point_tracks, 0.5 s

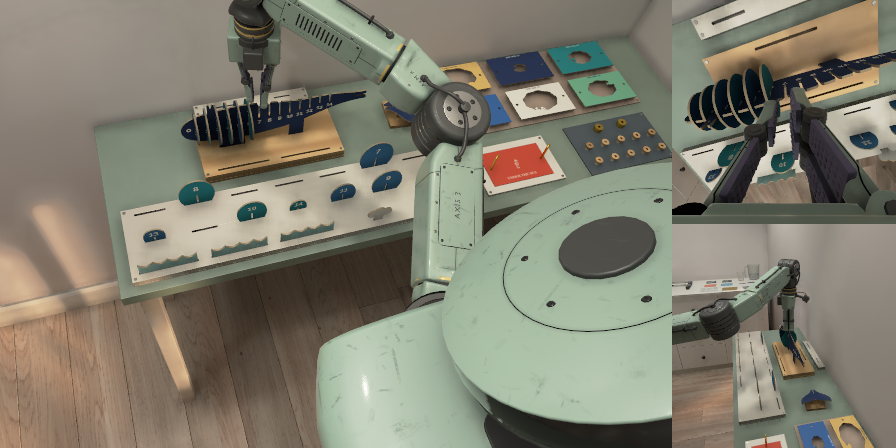R -142 -236 1104, -8 52 85, 100 4 7, 12. Base. Camera 971, 9 -52 -85
0: (254.0, 40.0, 1.002)
1: (247.2, 91.2, 1.103)
2: (265.0, 92.2, 1.105)
base: (0.000, 0.000, 0.000)

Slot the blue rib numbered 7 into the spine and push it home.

0: (317.2, 46.2, 0.992)
1: (305.4, 94.0, 1.097)
2: (320.7, 101.8, 1.091)
